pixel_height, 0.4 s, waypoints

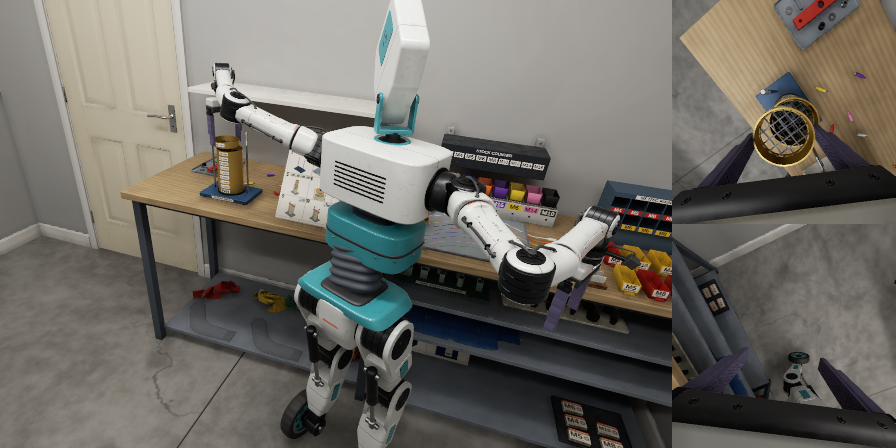R 609 637 811, 0 100 0, -75 0 -66, 128. L -405 501 1620, 0 100 -1, 70 1 71, 104. Base. Camera 750, 3 46 89, 100 -7 0

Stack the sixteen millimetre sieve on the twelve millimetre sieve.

R561313113500500500500 L228142232501501500488 B500500500
